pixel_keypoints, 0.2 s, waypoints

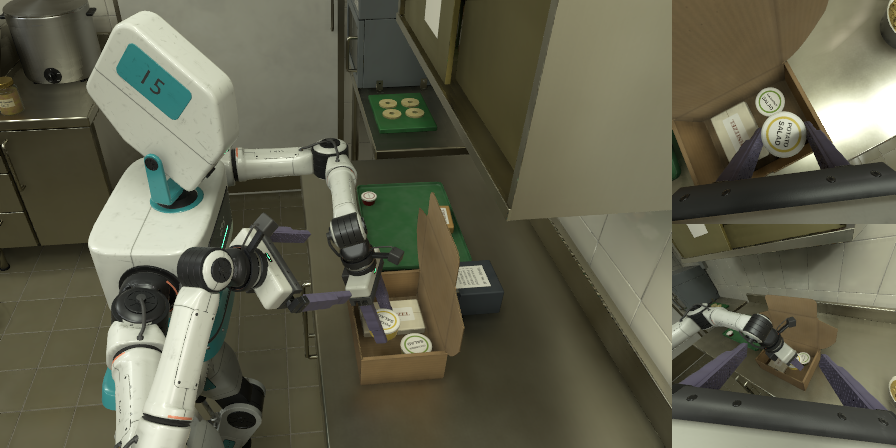R -25 74 1020, 61 4 79, 52 73 -44, 128. L 104 218 1273, 31 80 52, -24 59 -77, 71. Base. Camera 1916, 0 -79 -61

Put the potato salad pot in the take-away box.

R438563500 L531600515543679519549641510 B500500500
